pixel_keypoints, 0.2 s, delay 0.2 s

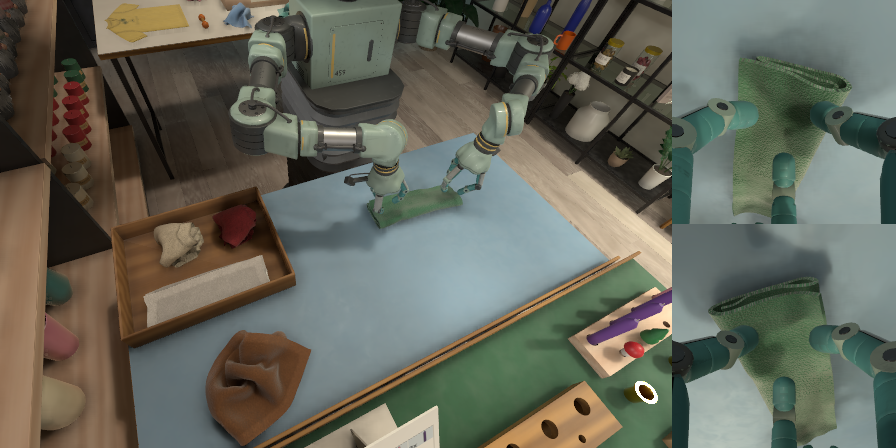R 134 -64 904, 11 48 87, 40 -82 41, 42, tips 0 -29 147, 25 14 147, -25 15 147. L 341 -113 956, -26 58 77, 85 52 -10, 42, tips 0 29 146, 25 -14 146, -25 -14 147. Base. Camera 742, 6 -59 -81

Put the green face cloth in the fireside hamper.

R532430502537484496542451501t500501500i500500500m499500500 L647392521629450504610428512t500500500i500500500m500500500
